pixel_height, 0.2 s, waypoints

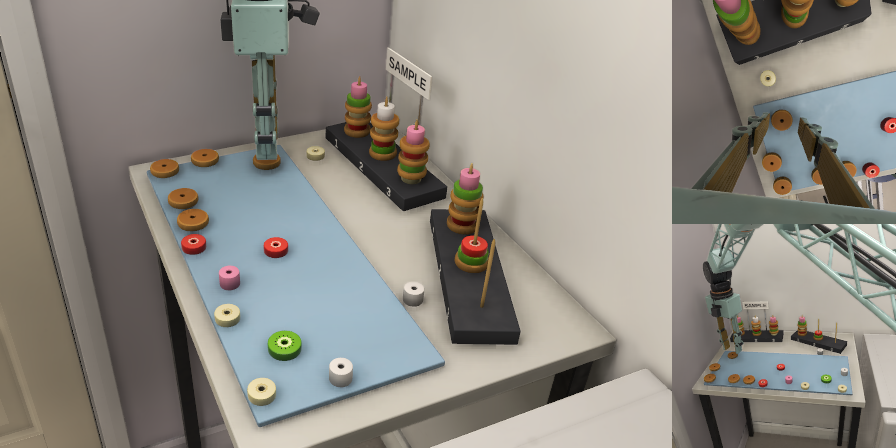R -102 592 1074, 1 100 -1, 4 -1 -100, 59. Camera 659, 1 58 81, 100 -2 0

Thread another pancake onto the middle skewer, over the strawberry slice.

R265134067502500501500
